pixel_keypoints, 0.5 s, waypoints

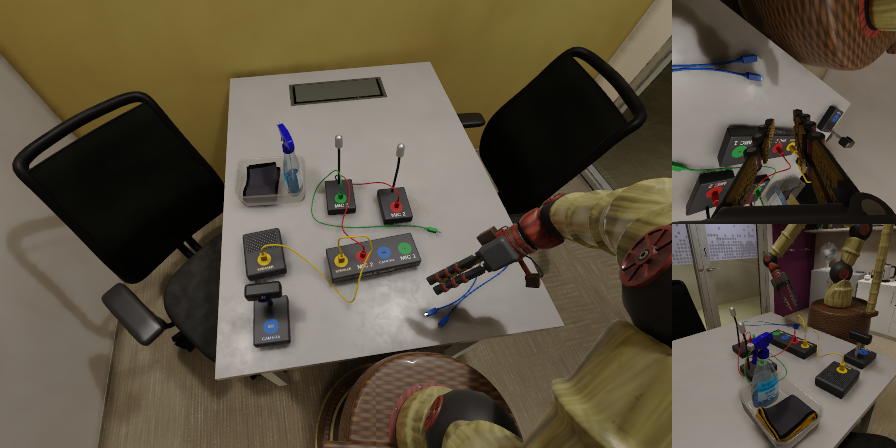R 246 129 742, -60 51 61, -59 22 -77, 29. Base. Head 3 58. Camera 851, 0 -53 -85

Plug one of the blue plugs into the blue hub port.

R644550491607577503606602507 B501500500 E499500
